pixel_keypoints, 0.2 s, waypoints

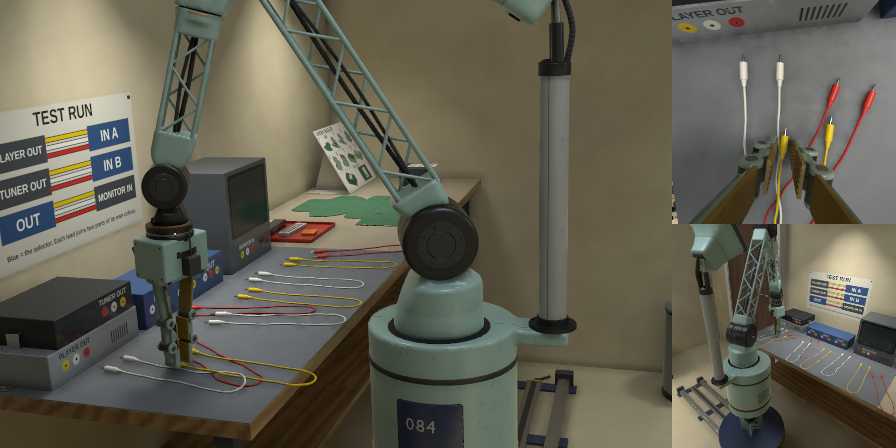R -308 252 1643, 2 97 25, 56 -22 80, 22. Base. Camera 1434, -5 -97 -23

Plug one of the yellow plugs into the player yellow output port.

R339607500335699500350689500 B500500500
